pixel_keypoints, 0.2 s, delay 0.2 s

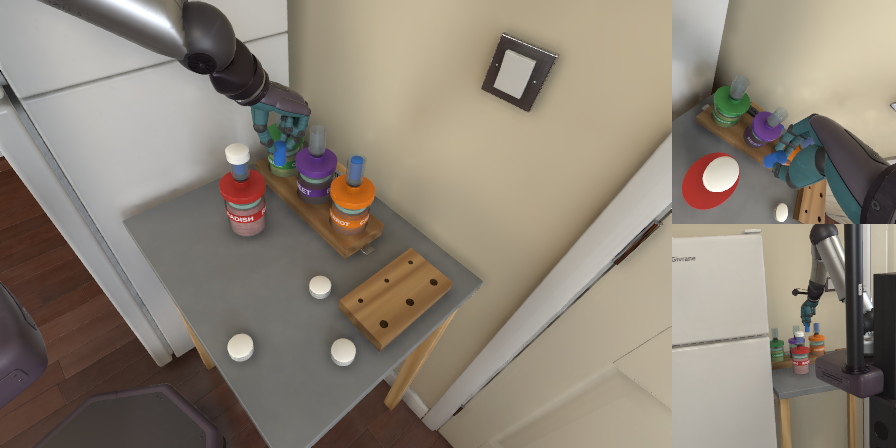R -99 -142 653, -7 66 74, 73 -48 49, 15, tips 15 30 124, 23 61 125, 6 61 125, -10 43 56, -22 42 51. Camera 630, 7 -67 -74

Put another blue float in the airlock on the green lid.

R445199584443302580452297568t500514496i499494498m500493497r500500500l500500500
